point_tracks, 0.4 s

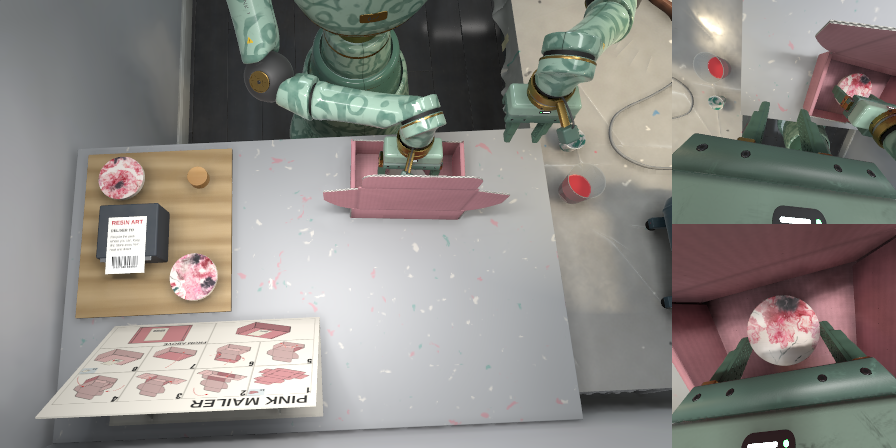R 149 -94 1103, 0 45 89, -100 -3 2, 94. L 340 -163 951, 1 38 93, -100 -2 2, 40. Base. Camera 1086, -1 -25 -97
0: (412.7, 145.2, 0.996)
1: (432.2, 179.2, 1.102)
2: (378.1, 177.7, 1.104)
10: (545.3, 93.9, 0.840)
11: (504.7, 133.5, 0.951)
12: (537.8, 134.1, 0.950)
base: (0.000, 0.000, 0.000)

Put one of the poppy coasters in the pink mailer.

0: (410.5, 149.4, 1.019)
1: (427.7, 182.2, 1.125)
2: (379.4, 181.0, 1.126)
10: (545.3, 93.8, 0.839)
11: (504.8, 133.4, 0.951)
12: (537.8, 134.0, 0.950)
